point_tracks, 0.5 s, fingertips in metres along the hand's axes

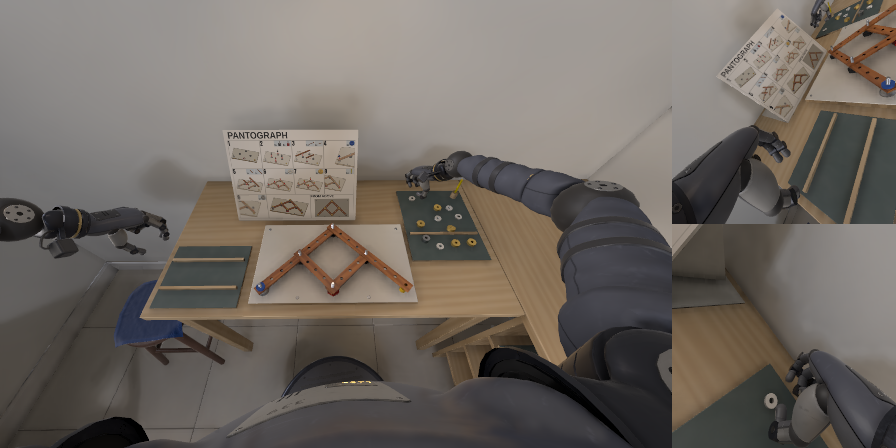R 292 -120 838, 1 61 80, -40 -73 56, 20, tips 16 23 106, 17 72 108, 6 44 74, -10 40 66, -21 39 59. L -475 48 577, 0 60 80, -56 66 -50, 41, tips 15 -19 124, 24 -75 125, 6 -75 125, -10 -40 65, -21 -39 59. Base. Head -9 53. Camera 640, 0 -61 -80
0: (422.7, 164.8, 0.743)
1: (416.1, 194.3, 0.827)
2: (409.7, 187.4, 0.850)
3 thumb: (0.016, 0.023, 0.106)
4 index: (0.017, 0.072, 0.108)
5 middle: (0.006, 0.044, 0.074)
6 ring: (-0.010, 0.040, 0.066)
7 little: (-0.021, 0.039, 0.059)
10: (114.1, 211.6, 0.482)
11: (139.1, 250.2, 0.562)
12: (162.1, 233.5, 0.593)
13 thumb: (0.015, -0.019, 0.124)
14 index: (0.024, -0.075, 0.125)
15 middle: (0.006, -0.075, 0.125)
16 ring: (-0.010, -0.040, 0.065)
17 little: (-0.021, -0.039, 0.059)
base: (0.000, 0.000, 0.000)
head: (-0.149, 0.921)

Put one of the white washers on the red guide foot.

0: (419.9, 173.9, 0.773)
1: (413.8, 201.6, 0.858)
2: (407.8, 194.7, 0.880)
5 middle: (0.006, 0.043, 0.074)
6 ring: (-0.010, 0.040, 0.065)
10: (114.2, 211.6, 0.482)
11: (139.1, 250.2, 0.562)
12: (162.2, 233.4, 0.593)
